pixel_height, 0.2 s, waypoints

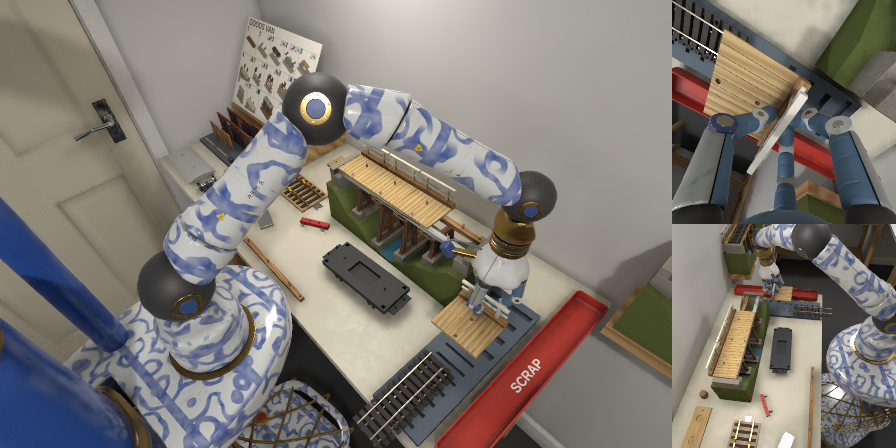R 216 647 403, -9 99 -8, 77 12 63, 11, tips 0 -18 146, 9 8 143, -7 8 143. Base. Camera 778, -7 71 70, 100 10 0

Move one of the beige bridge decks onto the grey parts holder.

R480319081500500499489t500510496i497495497m502494498 B500500500
